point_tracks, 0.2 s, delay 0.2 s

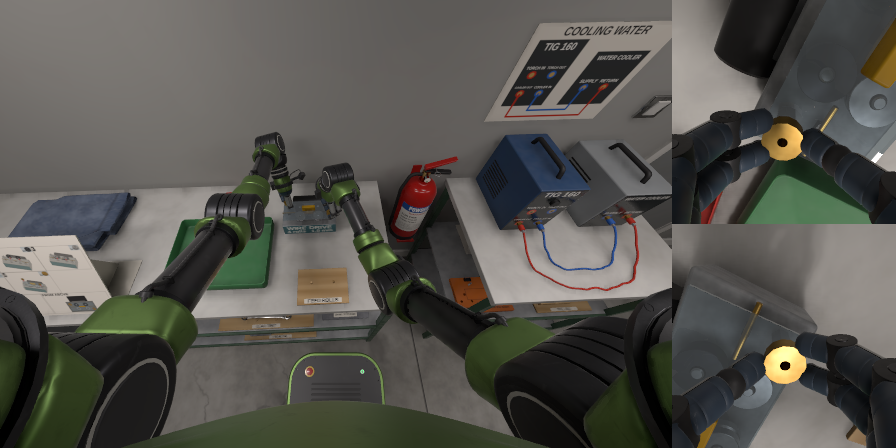R -24 -48 930, 5 60 80, 58 63 -51, 18, tips 0 -19 145, 12 16 146, -12 16 146. L -189 -87 955, -4 48 88, 42 81 -42, 17, tips 0 18 144, 12 -15 145, -12 -15 145. Base. Head 0 57. Camera 1719, 0 -54 -84
0: (326.1, 187.6, 0.834)
1: (325.9, 207.2, 0.940)
2: (331.6, 213.3, 0.921)
3: (0.000, -0.019, 0.145)
4: (0.012, 0.016, 0.146)
5: (-0.012, 0.016, 0.146)
10: (281.5, 181.3, 0.850)
11: (287.9, 204.3, 0.947)
12: (284.7, 197.0, 0.963)
13: (0.000, 0.018, 0.144)
14: (0.012, -0.015, 0.145)
15: (-0.012, -0.015, 0.145)
base: (0.000, 0.000, 0.000)
head: (0.001, 0.996)

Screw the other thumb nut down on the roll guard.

0: (326.3, 187.5, 0.833)
1: (326.0, 207.2, 0.939)
2: (331.7, 213.4, 0.919)
3: (0.000, -0.020, 0.145)
4: (0.012, 0.017, 0.146)
5: (-0.012, 0.017, 0.146)
10: (281.4, 181.2, 0.850)
11: (287.8, 203.9, 0.948)
12: (284.6, 196.8, 0.963)
13: (0.000, 0.020, 0.144)
14: (0.012, -0.017, 0.145)
15: (-0.012, -0.017, 0.145)
head: (-0.002, 0.994)
